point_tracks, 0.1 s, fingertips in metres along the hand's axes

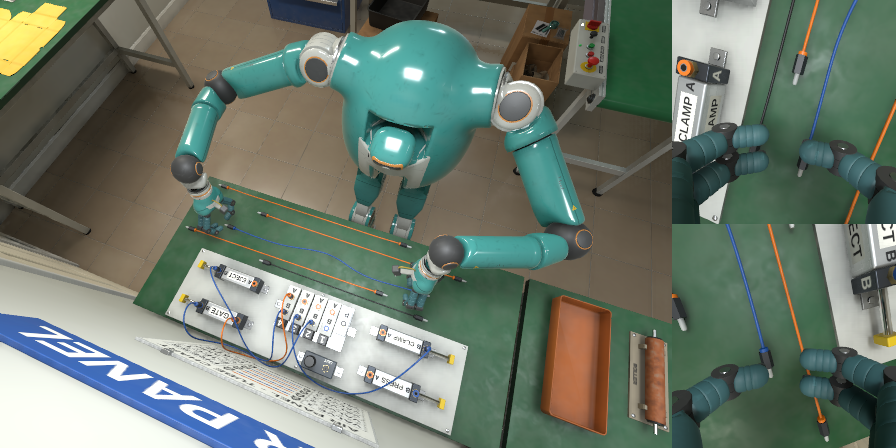R -350 -1 977, 11 59 80, -54 71 -45, 22, tips 0 -20 129, 12 20 130, -12 19 130. L 199 186 859, -15 54 83, 14 -82 56, 22, tips 0 20 130, 12 -19 131, -12 -19 131. Base. Camera 955, -5 -39 -92
0: (205.9, 197.8, 0.880)
1: (227.6, 218.0, 0.986)
2: (218.1, 227.7, 0.967)
3 thumb: (0.000, -0.020, 0.129)
4 index: (0.012, 0.020, 0.130)
5 middle: (-0.012, 0.019, 0.130)
10: (424.4, 273.0, 0.760)
11: (407.7, 283.7, 0.871)
12: (407.5, 298.1, 0.848)
13 thumb: (0.000, 0.020, 0.130)
14 index: (0.012, -0.019, 0.131)
15 middle: (-0.012, -0.019, 0.131)
base: (0.000, 0.000, 0.000)

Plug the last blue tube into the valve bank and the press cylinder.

0: (211.4, 202.9, 0.895)
1: (230.2, 218.0, 1.009)
2: (222.0, 228.4, 0.992)
10: (425.9, 276.9, 0.780)
11: (415.1, 283.7, 0.895)
12: (413.4, 297.9, 0.876)
13 thumb: (0.000, 0.021, 0.130)
14 index: (0.012, -0.020, 0.131)
